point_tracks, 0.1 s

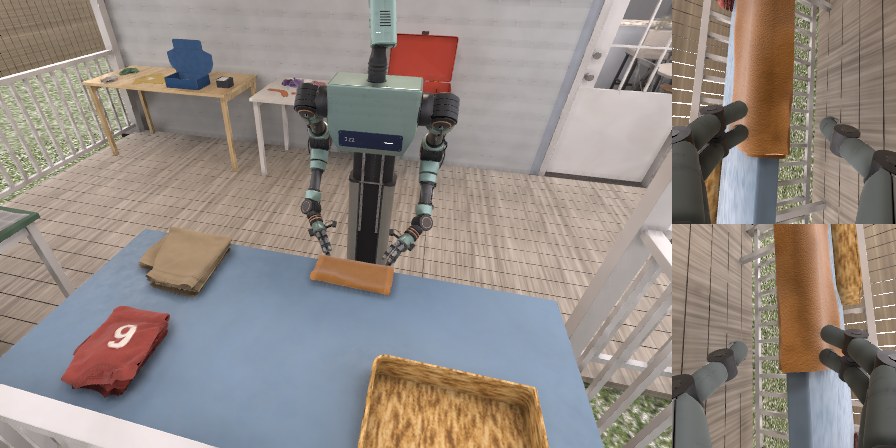R -34 120 1497, 33 81 -48, -8 -48 -87, 63, tips 0 -41 145, 12 39 147, -12 39 146. L 206 155 1454, -67 67 -30, 8 48 87, 63, tips 0 40 146, 12 -39 146, -12 -40 146. Base. Camera 1761, 1 -81 -59
0: (318.0, 228.2, 1.555)
1: (327.8, 255.8, 1.533)
2: (325.7, 247.6, 1.461)
3: (0.000, -0.041, 0.145)
4: (0.012, 0.039, 0.147)
5: (-0.012, 0.039, 0.146)
10: (404.4, 240.9, 1.490)
11: (385.7, 265.2, 1.490)
12: (386.5, 257.3, 1.417)
13: (0.000, 0.040, 0.146)
14: (0.012, -0.039, 0.146)
15: (-0.012, -0.040, 0.146)
base: (0.000, 0.000, 0.000)

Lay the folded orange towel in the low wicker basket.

0: (316.9, 230.3, 1.543)
1: (326.9, 258.3, 1.521)
2: (324.7, 250.0, 1.449)
3: (0.000, -0.041, 0.146)
10: (404.0, 243.5, 1.478)
11: (385.1, 268.0, 1.477)
12: (385.9, 260.0, 1.405)
14: (0.012, -0.039, 0.147)
15: (-0.012, -0.040, 0.147)
